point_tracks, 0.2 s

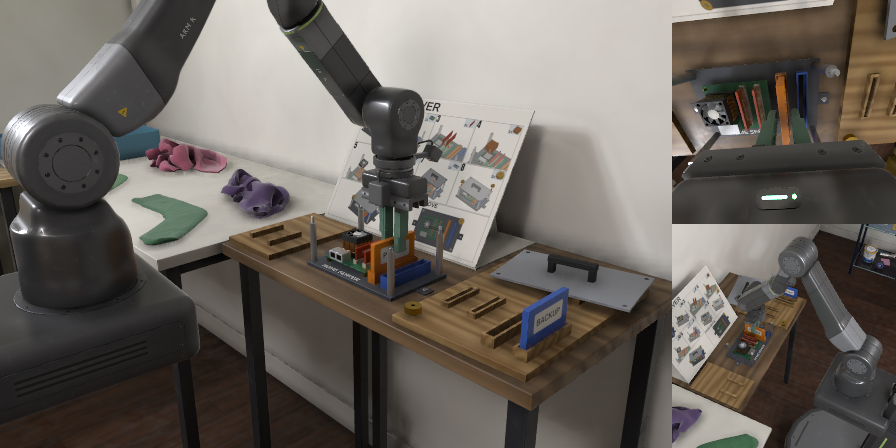R 99 32 1067, 2 95 32, 65 23 -72, 19. Base. Camera 446, -2 -95 -32
0: (393.1, 173.7, 1.029)
1: (384.4, 238.8, 1.081)
2: (400.9, 244.6, 1.053)
base: (0.000, 0.000, 0.000)

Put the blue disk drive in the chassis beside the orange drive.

0: (393.8, 161.5, 1.019)
1: (385.0, 227.7, 1.072)
2: (401.7, 233.2, 1.044)
